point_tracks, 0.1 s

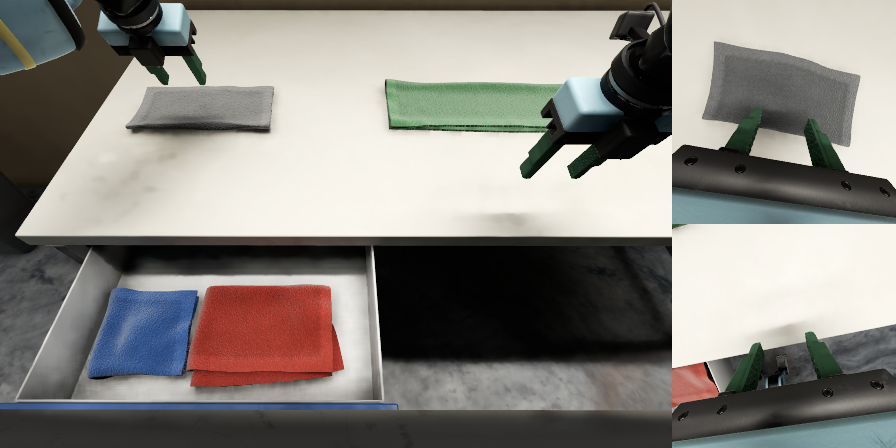R 282 -73 409, 0 42 91, 100 0 0, 53. L -266 -255 546, -1 21 98, 100 0 0, 55. Base. Head 0 56. Camera 1207, 0 -56 -83
0: (632.8, 92.9, 0.300)
1: (524.8, 166.4, 0.409)
2: (581.3, 166.5, 0.409)
10: (138.9, 15.4, 0.429)
11: (202.3, 75.0, 0.546)
12: (158.9, 74.7, 0.546)
base: (0.000, 0.000, 0.000)
head: (0.001, 0.976)

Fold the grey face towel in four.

0: (633.5, 93.1, 0.300)
1: (525.2, 166.6, 0.409)
2: (581.8, 166.6, 0.409)
10: (131.2, 15.2, 0.427)
11: (196.5, 75.0, 0.545)
12: (152.9, 74.7, 0.544)
base: (0.001, -0.009, 0.000)
head: (0.003, 0.977)
